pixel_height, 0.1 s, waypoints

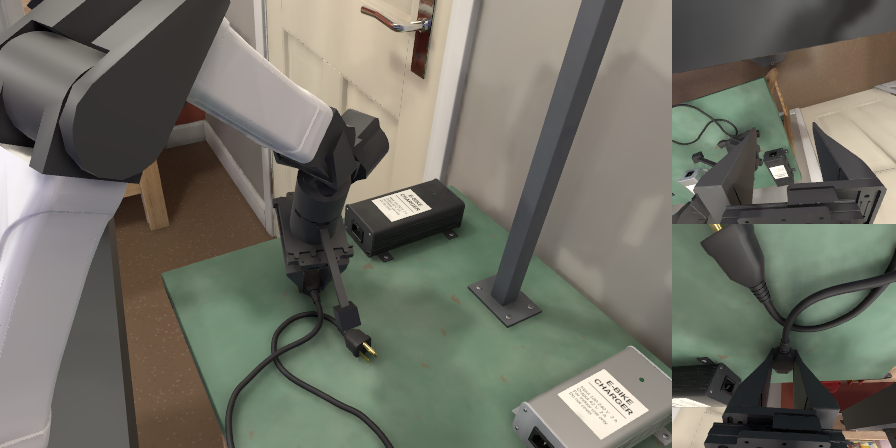R -13 512 507, -11 91 39, -97 -2 -24, 26. L -201 304 597, 5 100 2, -29 -1 96, 75. Camera 525, 2 63 78, 100 -4 0

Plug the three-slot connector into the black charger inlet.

R308280015499529498490 L158104221
